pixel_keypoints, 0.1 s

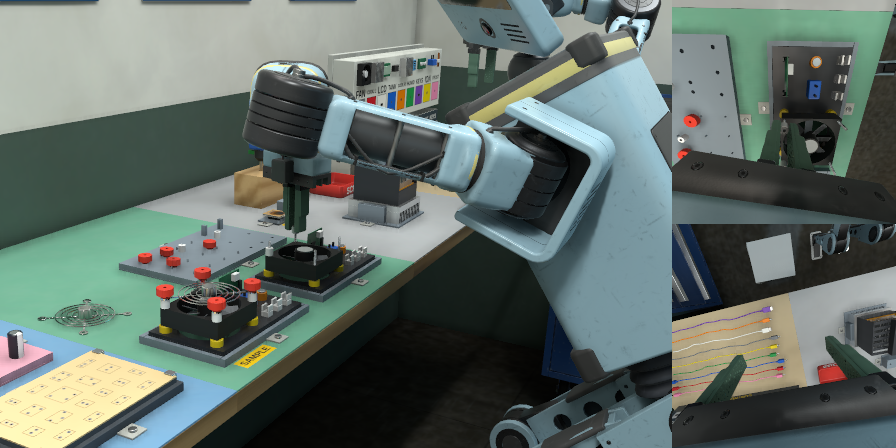R 328 -327 1853, -4 96 28, -46 23 -86, 110. L -68 -1 1367, -4 96 28, 77 20 -61, 11. Base. Camera 470, 4 -96 -28

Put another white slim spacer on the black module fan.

R648203500 L460401502463508505454505500
